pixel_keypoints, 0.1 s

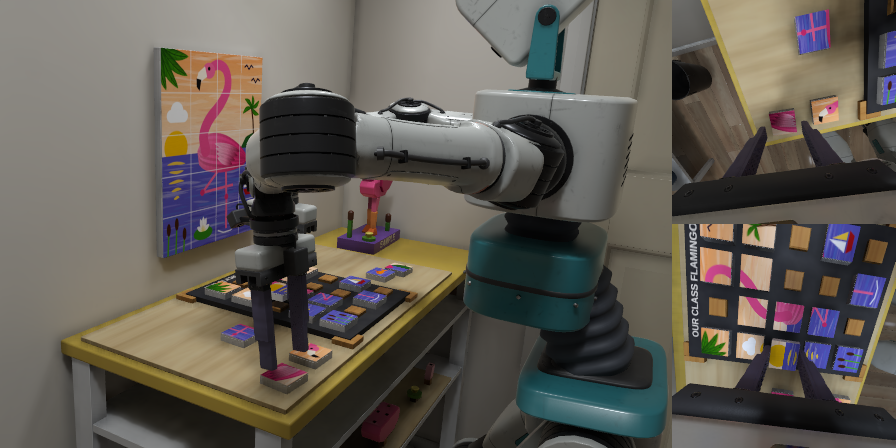R -108 122 1134, -4 97 23, 88 15 -45, 48. L -76 188 882, 6 98 17, 55 -18 81, 64. Base. Camera 455, 6 -97 -24

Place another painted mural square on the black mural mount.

R443511502428597501456607503 L442581502465684502430714502
